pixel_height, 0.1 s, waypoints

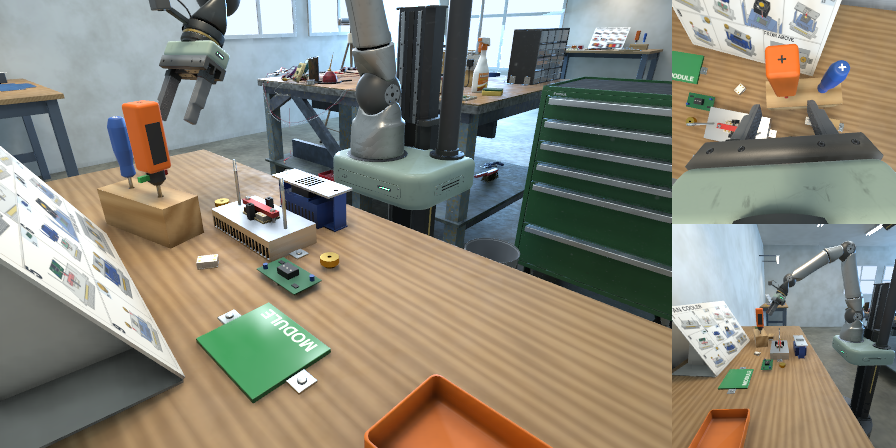R -270 122 709, -30 82 -48, -84 0 54, 66. Base. Camera 321, -1 42 91, 100 2 0

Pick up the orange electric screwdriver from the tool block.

R177122184500500501500
